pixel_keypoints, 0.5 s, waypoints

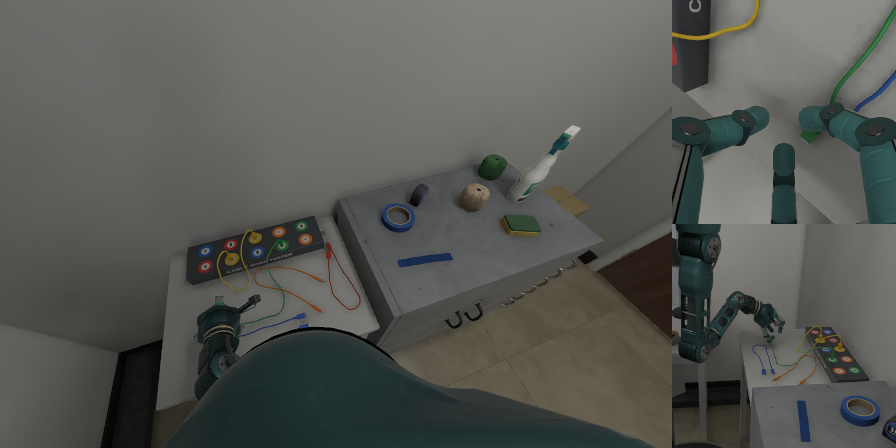R -312 257 639, -42 23 88, 12 97 -20, 28, tips 0 -22 153, 19 11 152, -19 11 152. Base. Camera 735, 0 -61 -79

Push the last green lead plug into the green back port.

R390637533388631521382664492i500500500m500500500 B500500500
